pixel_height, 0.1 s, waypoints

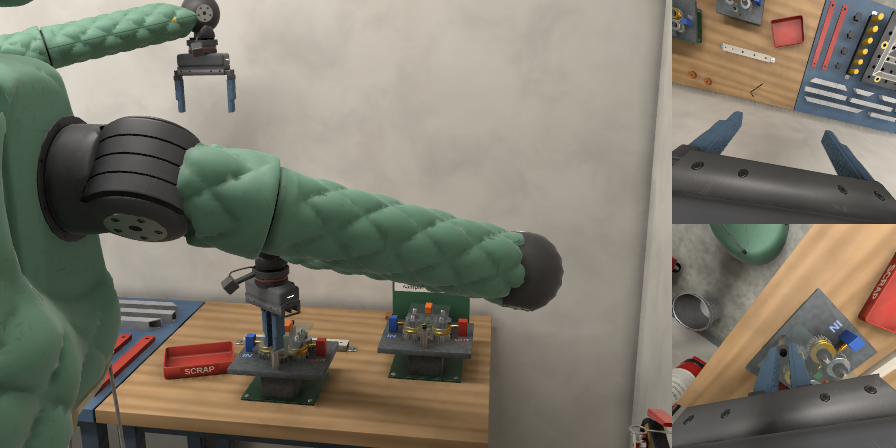R -134 589 1351, 0 100 0, -68 0 73, 14. L -304 179 1759, 0 100 0, -98 0 19, 110. Base. Camera 718, -1 26 97, 100 3 0

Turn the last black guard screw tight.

R274340129500420500500 L205106539500500500500 B500500500
